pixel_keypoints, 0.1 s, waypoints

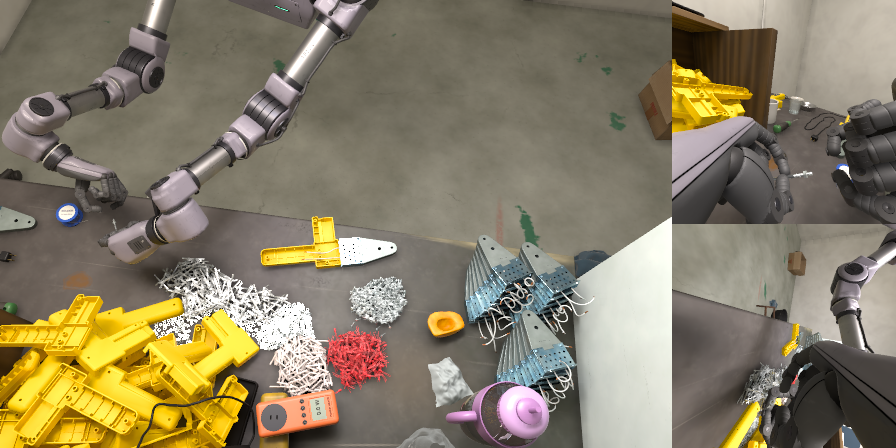R -515 -27 1081, 19 96 21, 93 -24 27, 6, tips 15 31 108, 22 61 110, 5 43 74, -11 40 66, -27 38 60. L -504 23 1100, -59 -10 80, 68 -60 43, 0, tips 15 -40 108, 21 -51 109, 5 -45 64, -12 -43 57, -28 -40 52. Base. Camera 1132, 3 -42 -91

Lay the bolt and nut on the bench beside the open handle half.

R255396497263476496279471498t500500500i499500500m500500499r500500500l500500500 L308517498305508505297515505t501497499i500504498m500500500r500500500l500500500 B500500500
